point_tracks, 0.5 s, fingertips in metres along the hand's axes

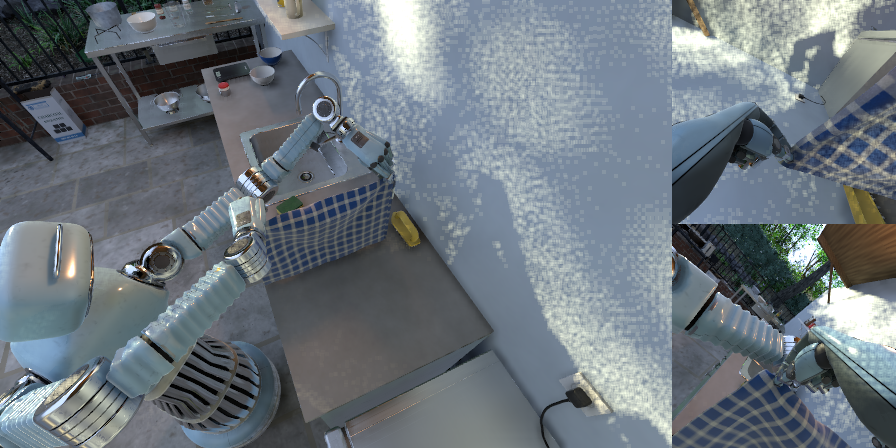R -218 -7 799, 11 32 94, -36 -87 34, 0, tips 18 78 126, 19 90 126, 7 72 70, -10 65 58, -22 63 51. L 139 -133 876, 46 43 77, -56 -53 63, 0, tips 17 -78 127, 18 -93 127, 7 -73 68, -10 -65 57, -22 -63 50. Camera 1885, -3 -60 -80
0: (232.0, 202.7, 0.686)
1: (252.5, 223.7, 0.796)
2: (250.4, 217.0, 0.802)
3 thumb: (0.018, 0.078, 0.126)
4 index: (0.019, 0.090, 0.126)
5 middle: (0.007, 0.072, 0.070)
6 ring: (-0.010, 0.065, 0.058)
7 little: (-0.022, 0.063, 0.051)
10: (367.4, 150.7, 0.783)
11: (381.1, 174.9, 0.883)
12: (385.8, 177.9, 0.870)
13 thumb: (0.017, -0.078, 0.127)
14 index: (0.018, -0.093, 0.127)
15 middle: (0.007, -0.073, 0.068)
16 ring: (-0.010, -0.065, 0.057)
17 little: (-0.022, -0.063, 0.050)

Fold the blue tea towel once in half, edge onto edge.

0: (231.7, 202.4, 0.685)
1: (252.1, 223.4, 0.795)
2: (249.9, 216.7, 0.802)
3 thumb: (0.019, 0.099, 0.117)
4 index: (0.024, 0.068, 0.116)
5 middle: (0.008, 0.070, 0.067)
7 little: (-0.021, 0.063, 0.050)
10: (367.3, 150.6, 0.783)
11: (381.1, 174.8, 0.883)
12: (385.7, 177.8, 0.870)
13 thumb: (0.018, -0.091, 0.122)
14 index: (0.020, -0.083, 0.124)
15 middle: (0.008, -0.070, 0.067)
16 ring: (-0.011, -0.065, 0.058)
17 little: (-0.021, -0.063, 0.050)
